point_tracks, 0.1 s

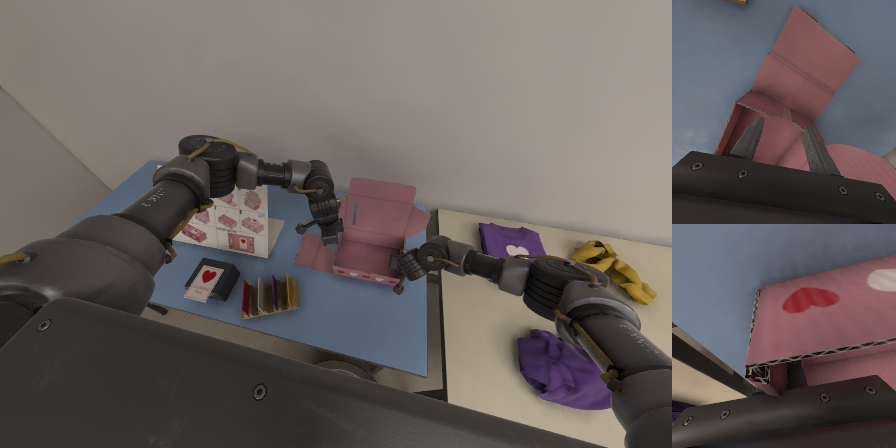R 242 150 840, 11 17 98, -98 -16 14, 9. L -11 61 788, 12 55 83, -9 -82 56, 54. Base. Camera 774, 0 -62 -79
0: (406.3, 263.2, 0.722)
1: (404.0, 263.9, 0.838)
2: (396.0, 262.5, 0.842)
10: (327.0, 221.3, 0.688)
11: (331.1, 231.5, 0.808)
12: (332.8, 249.8, 0.767)
base: (0.000, 0.000, 0.000)

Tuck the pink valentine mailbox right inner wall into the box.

0: (404.4, 266.5, 0.739)
1: (402.7, 266.1, 0.855)
2: (395.5, 264.9, 0.859)
10: (327.4, 220.7, 0.693)
11: (331.4, 231.1, 0.813)
12: (333.2, 249.3, 0.771)
